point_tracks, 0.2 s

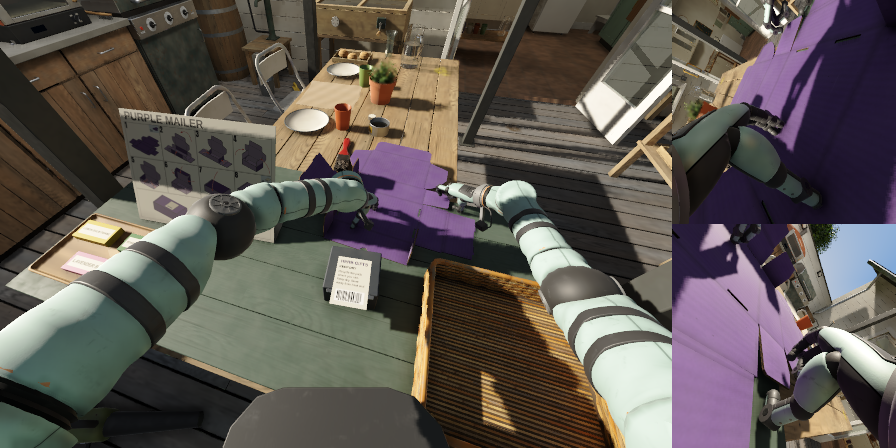R 341 -69 789, -4 28 96, -68 -71 18, 28, tips 13 11 90, 13 67 91, 5 36 63. L 82 -23 746, -10 55 83, -67 58 -46, 81, tips 13 10 103, 18 -88 104, 4 -86 105. Base. Head 0 45. Camera 579, 0 -63 -78
0: (465.7, 184.2, 0.673)
1: (450.8, 206.1, 0.784)
2: (439.1, 195.3, 0.793)
3: (0.013, 0.011, 0.090)
4: (0.013, 0.067, 0.091)
5: (0.005, 0.036, 0.063)
10: (371.7, 188.2, 0.646)
11: (351.7, 225.2, 0.723)
12: (373.1, 205.9, 0.769)
13: (0.013, 0.010, 0.103)
14: (0.018, -0.088, 0.104)
15: (0.004, -0.086, 0.105)
base: (0.000, 0.000, 0.000)
head: (-0.001, 0.780)

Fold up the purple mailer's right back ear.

0: (461.8, 185.0, 0.679)
1: (447.7, 206.7, 0.790)
2: (436.0, 195.9, 0.798)
5: (0.005, 0.037, 0.063)
10: (370.7, 191.8, 0.654)
11: (351.0, 228.1, 0.730)
12: (372.1, 208.8, 0.777)
13: (0.013, 0.010, 0.104)
14: (0.018, -0.089, 0.104)
15: (0.003, -0.090, 0.105)
head: (0.001, 0.779)
